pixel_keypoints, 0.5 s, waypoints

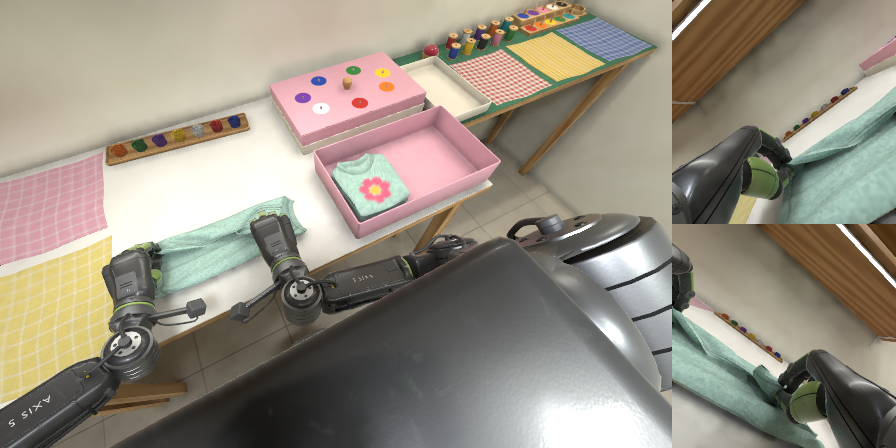R -164 15 609, -31 -12 94, -33 -92 -23, 0, tips 17 47 121, 23 59 126, 4 55 125, -12 50 122, -27 52 109. L -392 71 584, -29 -15 95, 31 92 24, 0, tips 19 -45 122, 24 -59 125, 8 -49 125, -13 -50 121, -28 -51 110. Base. Head -27 60. Camera 570, 0 -50 -87

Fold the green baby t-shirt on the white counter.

R430523500431520504423496496t498482504i498504500m500509501r500512500l499512500 L296575500324559504315535496t495516503i497496500m497484500r500487500l500487500 B500500500
